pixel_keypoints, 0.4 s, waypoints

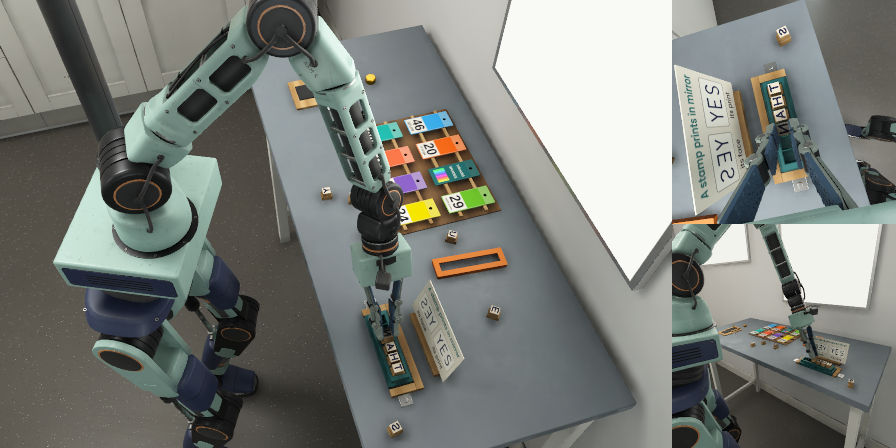R 94 192 1252, 10 85 52, -96 21 -17, 17. Base. Camera 1199, 0 -58 -82

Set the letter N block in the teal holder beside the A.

R544579508556651508541657508 B499500500
